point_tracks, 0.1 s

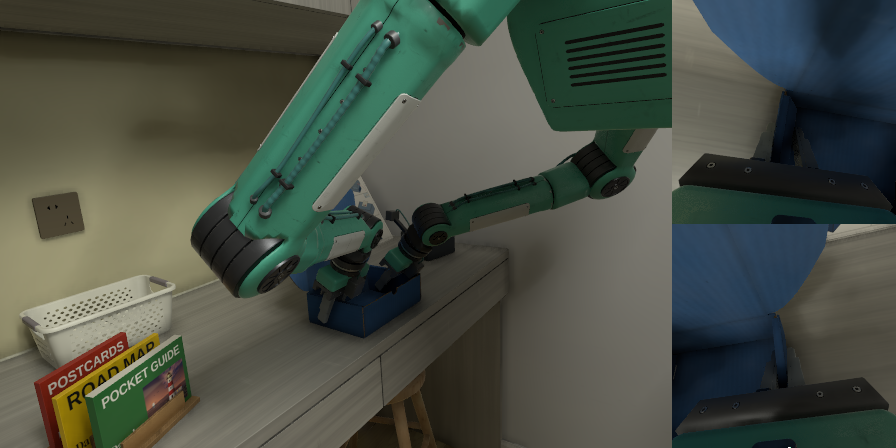R 113 143 1095, -44 68 58, 64 -22 74, 9. L -14 184 944, -26 84 48, 64 -22 74, 26. Base. Camera 412, -8 -97 -22
0: (408.7, 250.0, 1.025)
1: (378.4, 284.3, 1.084)
2: (385.3, 280.5, 1.106)
10: (344.3, 265.7, 0.886)
11: (335.5, 307.7, 0.960)
12: (321.1, 315.7, 0.927)
base: (0.000, 0.000, 0.000)

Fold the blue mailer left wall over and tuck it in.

0: (409.4, 253.1, 1.026)
1: (379.3, 285.8, 1.089)
2: (384.0, 283.2, 1.104)
10: (342.6, 268.4, 0.883)
11: (332.2, 311.5, 0.953)
12: (320.7, 317.7, 0.926)
